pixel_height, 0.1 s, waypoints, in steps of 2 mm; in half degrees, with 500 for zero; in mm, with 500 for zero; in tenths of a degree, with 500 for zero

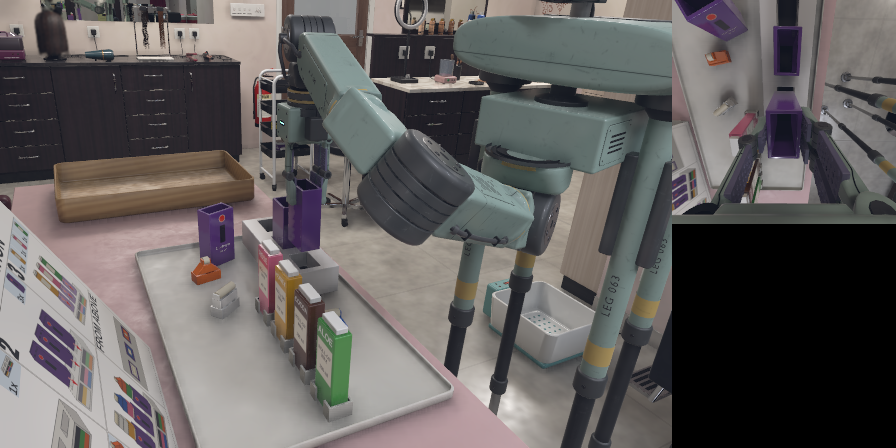R -39 303 835, 0 100 0, 89 0 46, 36. Base. Camera 1343, 2 40 92, 100 -5 0

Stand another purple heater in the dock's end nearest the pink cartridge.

R304201510501502500493 B500500500
